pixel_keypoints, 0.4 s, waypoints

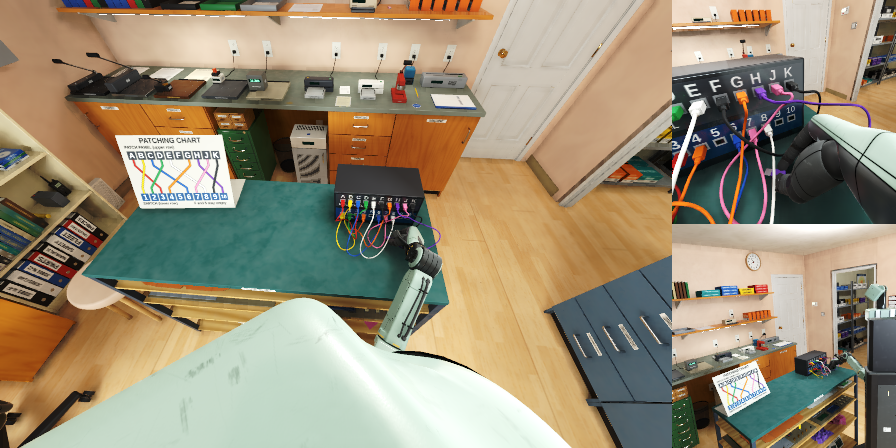R 219 59 878, -46 14 88, 72 -52 46, 0, tips 20 43 149, 21 71 150, 8 54 76, -13 51 68. Base. Head 59 52. Camera 1606, 0 -62 -79

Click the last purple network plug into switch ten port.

R581519487554526485559520491t501512496i502488496m500499501r500501499
